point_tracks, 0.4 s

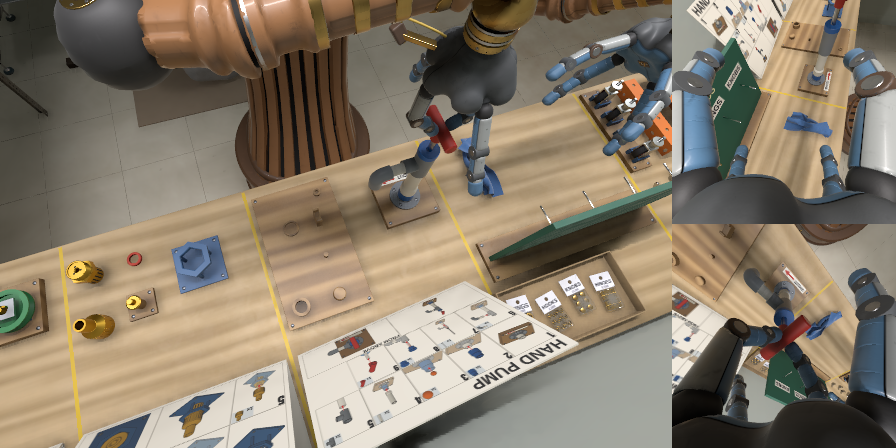R 181 -166 594, -1 34 94, 95 -30 12, 13, tips 0 -17 175, 115 0 177, 0 15 174, -124 0 174. L 468 -208 654, -64 67 37, -76 -51 -41, 195, tips 0 110 179, 110 0 179, 0 -110 179, -110 0 179. Camera 816, 3 -32 -95
0: (467.4, 72.5, 0.481)
1: (432.9, 127.7, 0.592)
2: (450.4, 122.6, 0.596)
3: (0.000, -0.017, 0.175)
4: (0.115, 0.000, 0.177)
5: (0.000, 0.015, 0.174)
6: (-0.124, 0.000, 0.174)
10: (647.6, 57.6, 0.609)
11: (556.1, 72.5, 0.610)
12: (610.3, 146.1, 0.698)
13: (0.000, 0.110, 0.179)
14: (0.110, 0.000, 0.179)
15: (0.000, -0.110, 0.179)
16: (-0.110, 0.000, 0.179)

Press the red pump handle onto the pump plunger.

0: (464.6, 77.0, 0.490)
1: (434.5, 129.6, 0.602)
2: (445.1, 126.5, 0.604)
3: (0.000, 0.004, 0.161)
5: (0.000, -0.016, 0.150)
6: (-0.129, 0.000, 0.171)
10: (647.6, 57.8, 0.609)
11: (556.0, 72.6, 0.610)
12: (610.2, 146.2, 0.698)
